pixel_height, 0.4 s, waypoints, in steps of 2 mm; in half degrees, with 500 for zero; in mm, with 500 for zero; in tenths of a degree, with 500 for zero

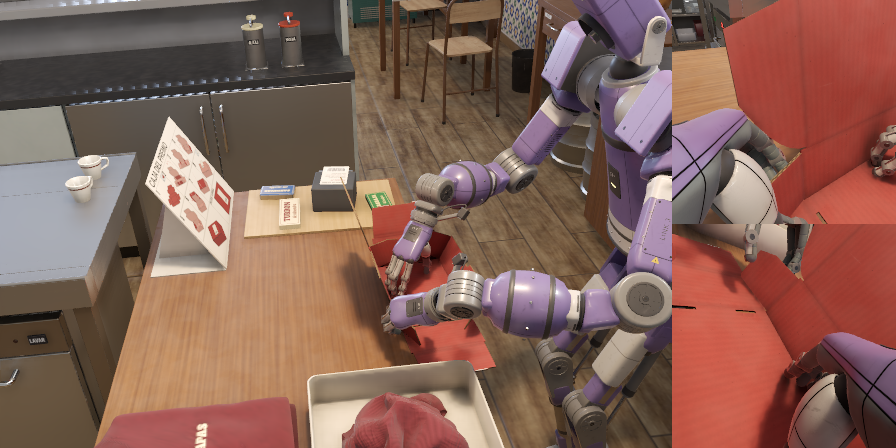R 130 929 1266, -2 100 -1, -65 -2 -76, 96, tips 17 -9 122, 22 106 124, 3 107 125, -12 104 122. L 106 881 1069, 11 82 56, 99 -6 -11, 42, tips 16 -18 125, 20 -76 125, 4 -75 125, -12 -76 122. Base. Camera 1764, -3 52 86, 100 6 0

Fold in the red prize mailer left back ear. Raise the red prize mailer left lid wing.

R413282413502500496500t498498500i500500500m502487503r498506499 L405308440500501500499t500500500i501501500r500500500 B500500500
